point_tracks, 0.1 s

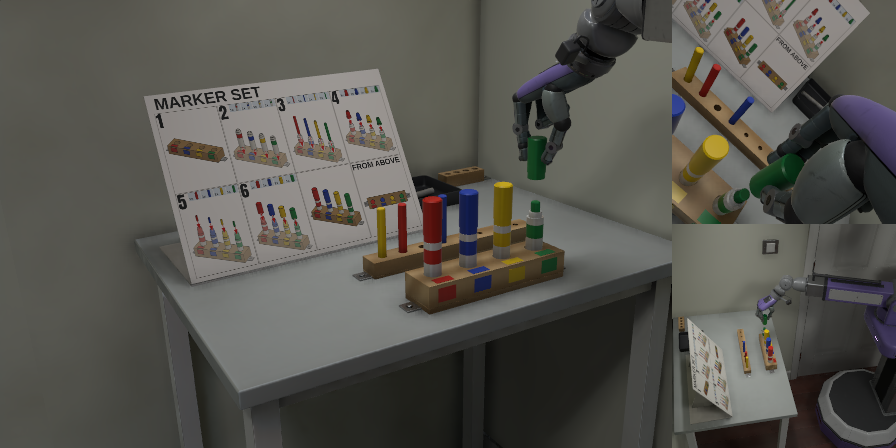R 279 -99 976, 5 94 33, -56 -25 79, 17, tips 15 31 122, 24 62 123, 6 63 123, -8 28 65, -17 31 56. Base. Camera 425, -5 -94 -33
0: (540.5, 63.8, 0.936)
1: (546.8, 154.1, 0.961)
2: (526.0, 149.7, 0.990)
3: (0.015, 0.031, 0.122)
4: (0.024, 0.062, 0.123)
5: (0.006, 0.063, 0.123)
6: (-0.008, 0.028, 0.065)
7: (-0.017, 0.031, 0.056)
base: (0.000, 0.000, 0.000)

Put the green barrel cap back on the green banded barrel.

0: (540.7, 66.3, 0.937)
1: (542.7, 155.6, 0.968)
2: (530.2, 152.9, 0.985)
3: (0.018, 0.056, 0.110)
4: (0.022, 0.049, 0.119)
5: (0.005, 0.050, 0.117)
6: (-0.008, 0.028, 0.063)
7: (-0.016, 0.031, 0.057)
